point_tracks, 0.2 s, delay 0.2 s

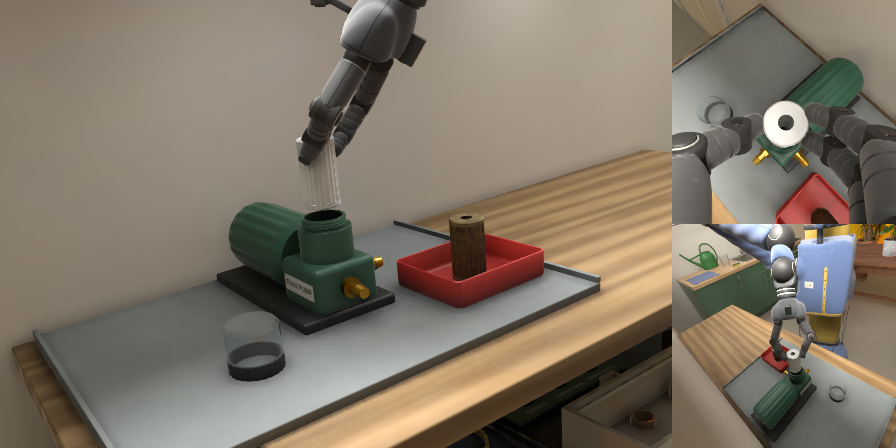R -18 -94 790, -46 80 39, 24 -31 92, 35, tips 0 -29 176, 15 29 178, -15 28 178. Base. Camera 350, -11 -95 -28
0: (369.9, 44.0, 0.744)
1: (312.6, 144.4, 0.764)
2: (325.3, 134.8, 0.815)
3: (0.000, -0.029, 0.176)
4: (0.015, 0.029, 0.178)
5: (-0.015, 0.028, 0.178)
base: (0.000, 0.000, 0.000)

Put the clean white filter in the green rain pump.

0: (370.9, 49.0, 0.745)
1: (314.2, 147.2, 0.771)
2: (323.6, 140.2, 0.809)
3: (0.000, -0.017, 0.173)
4: (0.015, 0.018, 0.175)
5: (-0.015, 0.019, 0.175)
